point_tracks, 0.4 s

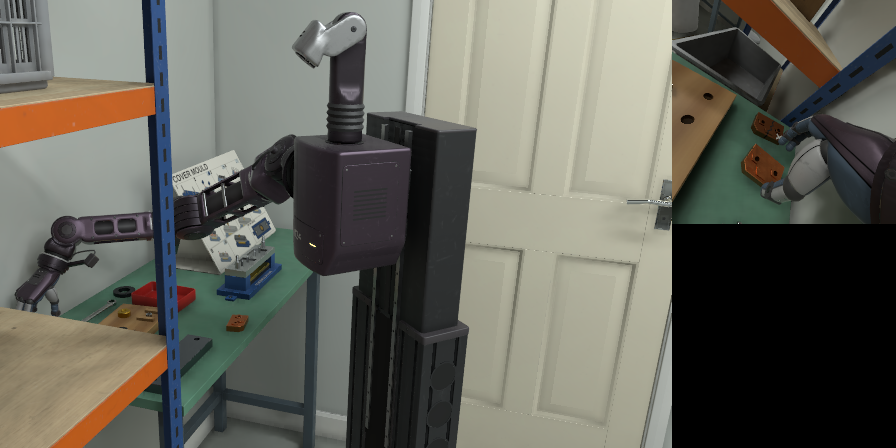R -618 211 1334, -3 95 30, -49 25 -84, 52, tips 13 7 105, 20 71 106, 5 72 105, -8 34 56, -18 33 50. Base. Camera 663, 4 -95 -30
0: (33.7, 270.6, 1.298)
1: (54.6, 317.6, 1.364)
2: (24.4, 330.6, 1.304)
3: (0.013, 0.007, 0.105)
4: (0.020, 0.071, 0.106)
5: (0.005, 0.072, 0.105)
6: (-0.008, 0.034, 0.056)
7: (-0.018, 0.033, 0.050)
base: (0.000, 0.000, 0.000)

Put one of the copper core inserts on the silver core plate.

0: (37.0, 284.3, 1.307)
1: (57.7, 330.3, 1.373)
2: (27.8, 343.9, 1.313)
4: (0.020, 0.072, 0.106)
5: (0.005, 0.071, 0.105)
7: (-0.018, 0.033, 0.049)
